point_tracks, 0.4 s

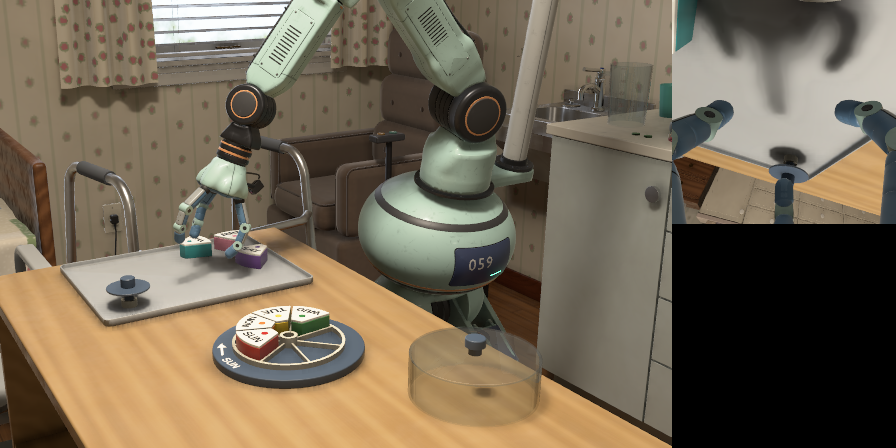R -239 27 1531, -36 93 10, 38 24 -89, 93, tips 0 -54 146, 47 27 147, -47 27 146. Base. Camera 556, 0 -96 -30
0: (224.6, 175.4, 1.519)
1: (194.1, 230.2, 1.581)
2: (209.2, 246.4, 1.480)
3: (0.000, -0.054, 0.146)
4: (0.047, 0.027, 0.147)
5: (-0.047, 0.027, 0.146)
base: (0.000, 0.000, 0.000)

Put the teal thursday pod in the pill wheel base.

0: (204.7, 166.9, 1.599)
1: (191.6, 219.6, 1.680)
2: (200.5, 237.0, 1.576)
4: (0.048, 0.028, 0.147)
